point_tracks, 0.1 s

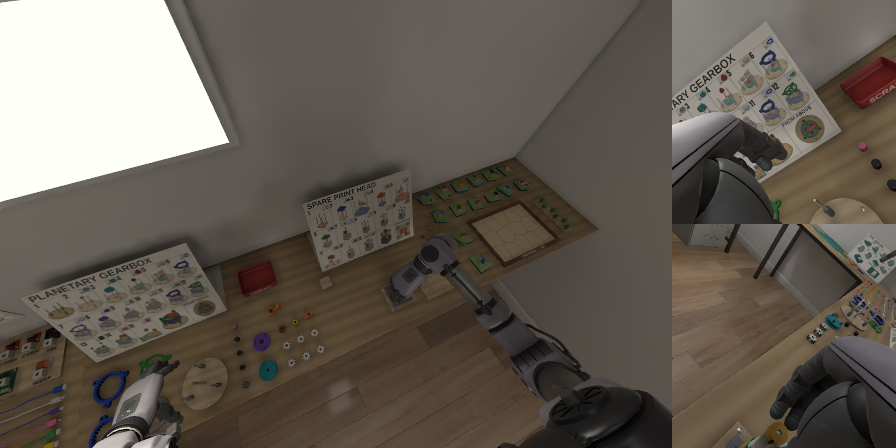R 222 233 805, 0 53 85, -79 52 -33, 21, tips 15 29 124, 22 65 126, 5 64 125, -11 40 63, -27 38 56. L -380 394 568, 0 53 85, 47 75 -47, 96, tips 15 12 123, 26 -105 124, 5 -106 125, -16 -106 122, -40 -102 103. Base. Head -28 58. Camera 910, 0 -53 -85
0: (411.3, 281.2, 0.703)
1: (405.7, 289.0, 0.811)
2: (397.2, 296.6, 0.798)
3: (0.015, 0.029, 0.124)
4: (0.022, 0.065, 0.126)
5: (0.005, 0.064, 0.125)
6: (-0.011, 0.040, 0.063)
7: (-0.027, 0.038, 0.056)
10: (138.2, 394.2, 0.466)
11: (177.4, 418.3, 0.540)
12: (169.7, 365.2, 0.595)
13: (0.015, 0.012, 0.123)
14: (0.026, -0.105, 0.124)
15: (0.005, -0.106, 0.125)
16: (-0.016, -0.106, 0.122)
17: (-0.040, -0.102, 0.103)
base: (0.000, 0.000, 0.000)
head: (-0.488, 1.012)

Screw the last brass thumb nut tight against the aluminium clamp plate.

0: (411.5, 281.1, 0.703)
1: (406.0, 289.0, 0.811)
2: (397.5, 296.7, 0.798)
3: (0.015, 0.030, 0.124)
5: (0.005, 0.065, 0.125)
6: (-0.011, 0.040, 0.065)
7: (-0.027, 0.037, 0.059)
10: (138.6, 394.4, 0.466)
11: (177.8, 418.5, 0.541)
12: (170.2, 365.4, 0.595)
